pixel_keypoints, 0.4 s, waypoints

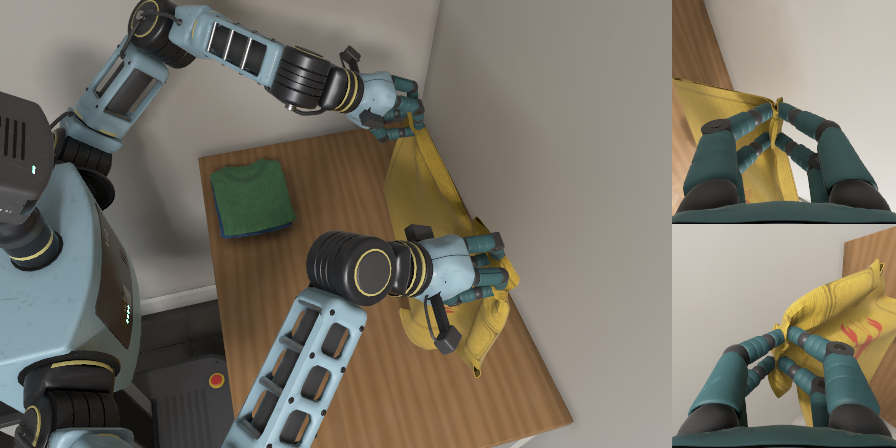R 190 60 634, 79 8 60, -57 44 69, 0, tips 16 -4 131, 19 10 131, -19 -1 129, -19 -16 130. L 127 -174 815, 79 9 61, 58 -44 -69, 0, tips 19 -2 129, 19 -17 129, -19 -20 129, -19 -4 128. Base. Camera 1033, 1 -57 -82

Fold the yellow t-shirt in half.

R578609487661615468646622477t502537470i500451451m500459454r500547461 L546317472613342460604351463t499470474i500546462m500547464r500462456 B500500500
